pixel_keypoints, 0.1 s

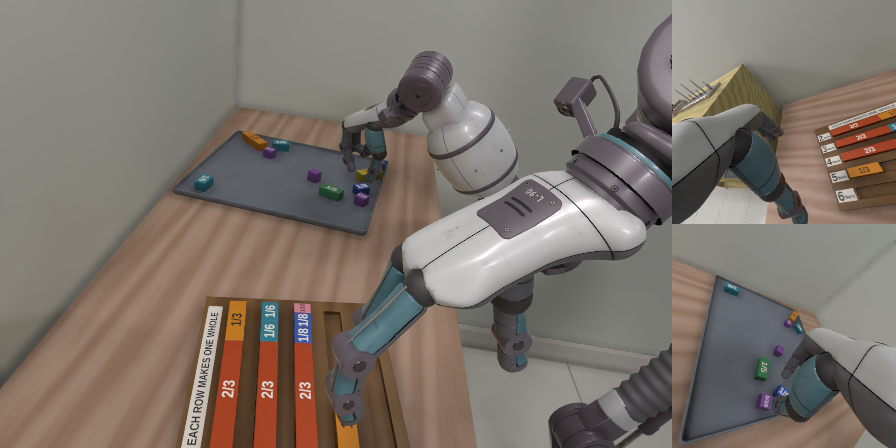R 54 -117 1099, -4 81 59, -68 -45 57, 19, tips 22 31 153, 23 86 155, 9 54 93. L 74 107 387, -13 85 52, 94 -6 33, 119, tips 22 14 152, 30 -130 154, 6 -130 154. Base. Camera 543, 13 -85 -51

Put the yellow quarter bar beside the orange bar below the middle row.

R536328551537411543523398547t500500500i500499500m500500500 L640513499 B500500500
